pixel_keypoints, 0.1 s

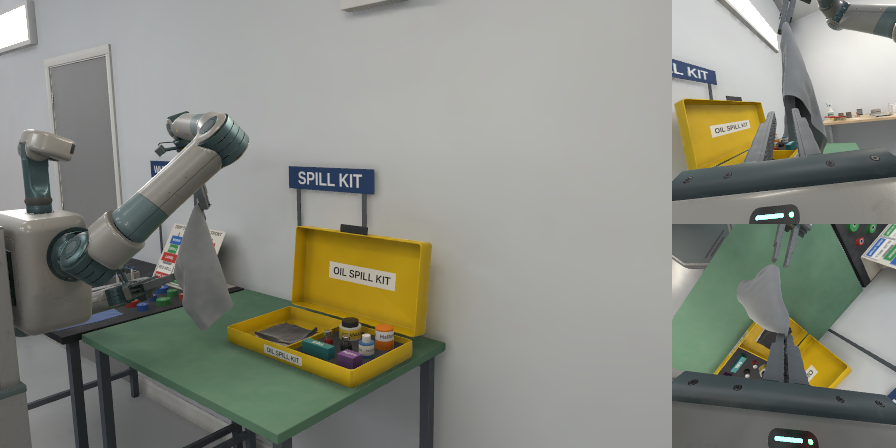R -407 -60 1727, 14 86 49, 13 -51 85, 3. L -540 177 1848, 87 -29 -41, -38 16 -91, 27. Base. Camera 697, -1 -99 -16

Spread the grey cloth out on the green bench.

R359418500368471502369468498 L312590499 B500500500
